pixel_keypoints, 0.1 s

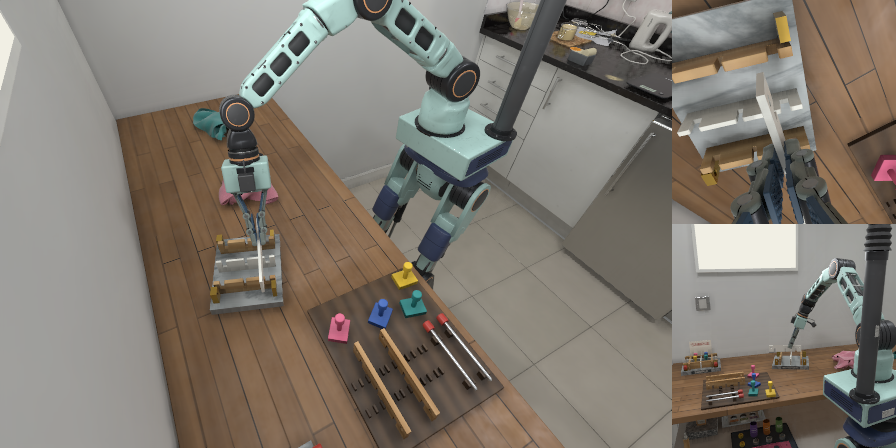R -183 29 830, 6 90 43, 98 -13 14, 5. Camera 765, 2 -69 -72

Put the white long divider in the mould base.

R400442531404513529412512528
